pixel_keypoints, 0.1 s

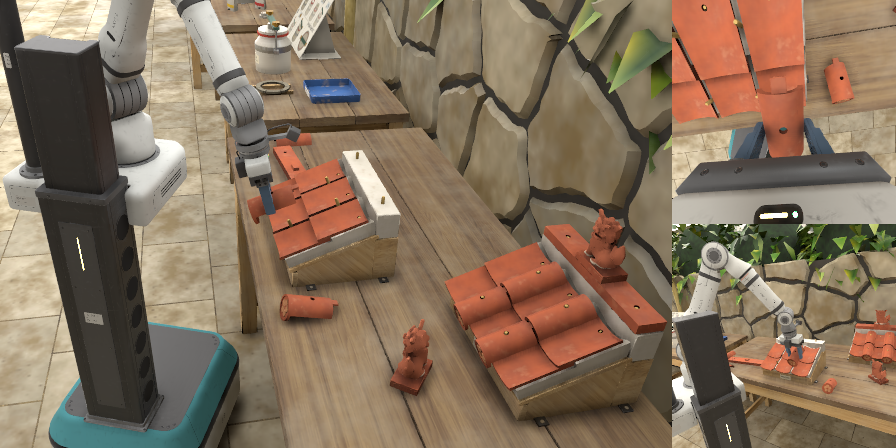R -145 -49 1371, 18 82 55, 17 52 -84, 55. Base. Camera 880, 4 -85 -53

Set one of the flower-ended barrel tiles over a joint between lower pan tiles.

R419392500431454497434477503 B527500500
